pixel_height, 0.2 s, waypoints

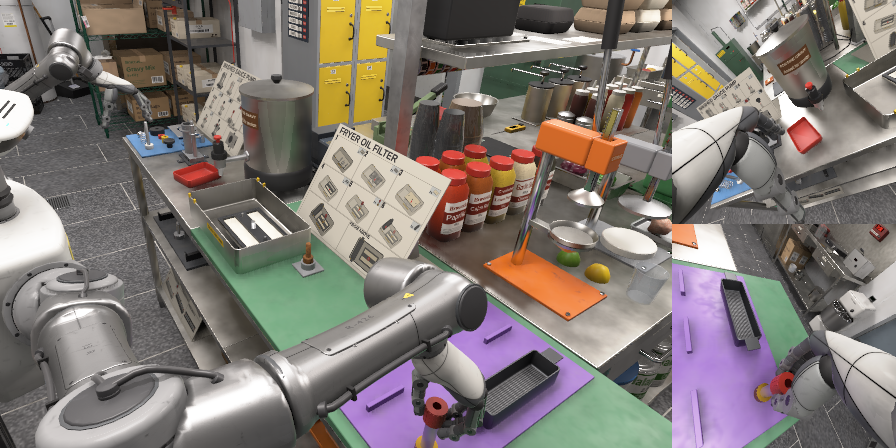R 170 571 435, -16 99 5, 95 17 -28, 25, tips 15 29 134, 25 70 135, 6 71 135, -11 64 132. L -581 443 1286, 0 100 0, -72 0 -69, 104, tips 9 10 133, 25 -112 135, 7 -113 135, -11 -113 131. Base. Camera 676, 2 51 86, 100 -4 0

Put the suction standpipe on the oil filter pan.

R435412105500498500485t500511498i499494499m500496498r500500500 L127120233500500500500 B500501500
